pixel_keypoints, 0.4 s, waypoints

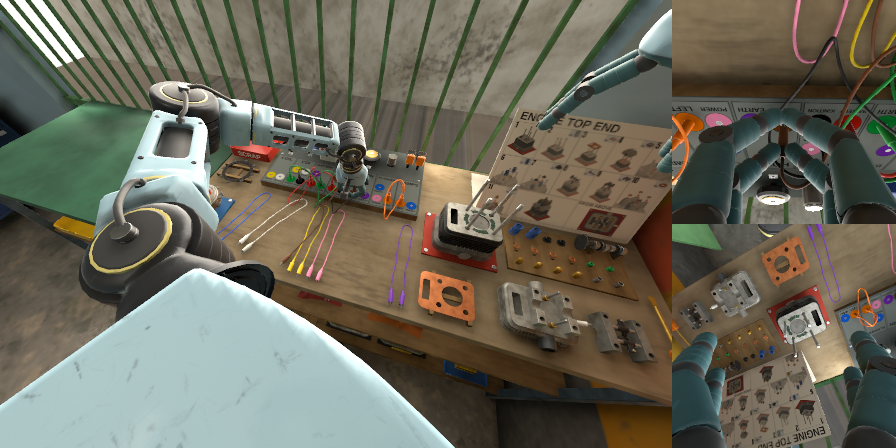R 354 -118 299, 0 59 81, -74 -55 40, 112, tips 19 -66 131, 19 66 131, -19 66 131, -19 -66 131. L 53 -109 718, 10 33 94, -96 -23 18, 0, tips 19 5 131, 19 -8 130, -19 -10 131, -19 8 131. Base. Head 43 54. Camera 1400, 0 -59 -81

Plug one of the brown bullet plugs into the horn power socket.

R880180498835396499713337499 L516406521512447505518449505t500497499i500503499m500506497r500495498 B500500500 E498499
